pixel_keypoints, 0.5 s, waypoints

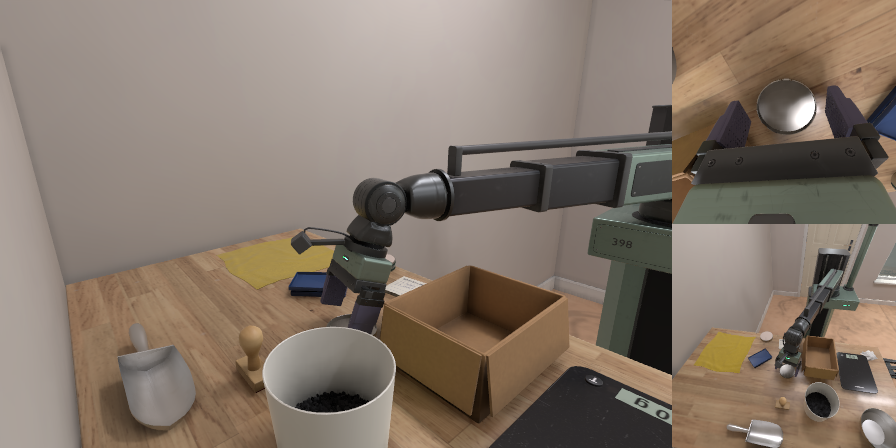R 15 140 581, -28 95 14, -40 -24 89, 94. Base. Camera 336, -4 -96 -28

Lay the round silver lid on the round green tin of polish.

R530539508523667522497623496 B500500500
